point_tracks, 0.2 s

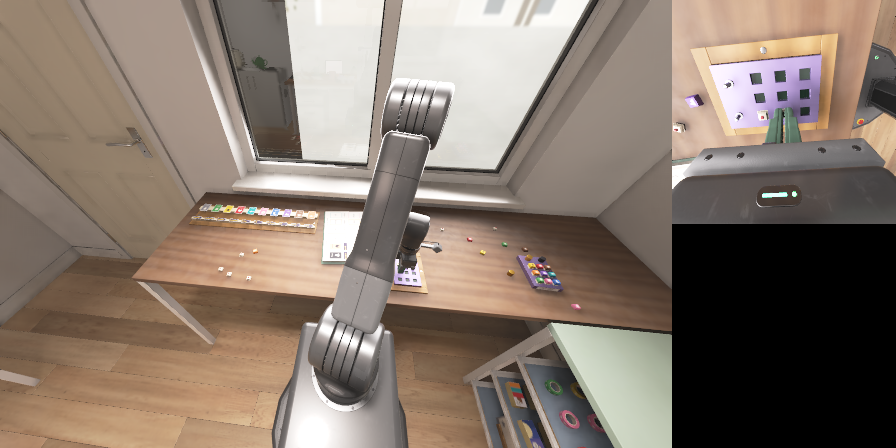R 241 168 833, 0 72 70, -11 69 -71, 3. Base. Camera 738, 0 -72 -70
0: (407.2, 247.4, 0.749)
1: (399.6, 265.6, 0.841)
2: (400.2, 270.7, 0.825)
base: (0.000, 0.000, 0.000)

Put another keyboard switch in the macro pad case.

0: (407.2, 247.6, 0.751)
1: (399.4, 263.9, 0.848)
2: (400.4, 272.7, 0.820)
